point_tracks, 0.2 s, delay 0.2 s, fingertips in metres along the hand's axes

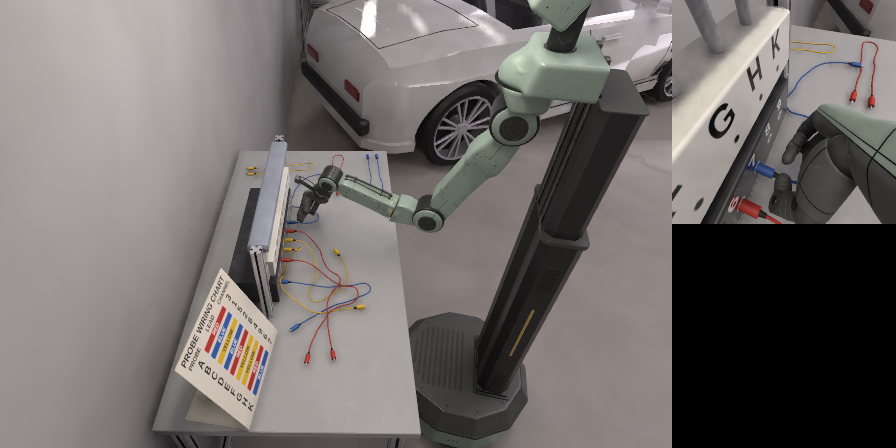R -140 -19 1627, -46 82 34, 0 -39 92, 7, tips 21 37 129, 24 71 131, 8 54 76, -14 52 68. Base. Camera 1977, -1 -73 -68
0: (311.8, 191.0, 1.586)
1: (297.3, 219.3, 1.615)
2: (297.9, 216.6, 1.639)
3 thumb: (0.021, 0.037, 0.129)
4 index: (0.024, 0.071, 0.131)
5 middle: (0.008, 0.054, 0.076)
6 ring: (-0.014, 0.052, 0.068)
base: (0.000, 0.000, 0.000)

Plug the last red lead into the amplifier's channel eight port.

0: (320.8, 173.5, 1.619)
1: (308.4, 203.0, 1.640)
2: (307.0, 199.7, 1.670)
3 thumb: (0.022, 0.033, 0.129)
4 index: (0.023, 0.078, 0.131)
5 middle: (0.008, 0.052, 0.088)
6 ring: (-0.013, 0.049, 0.078)
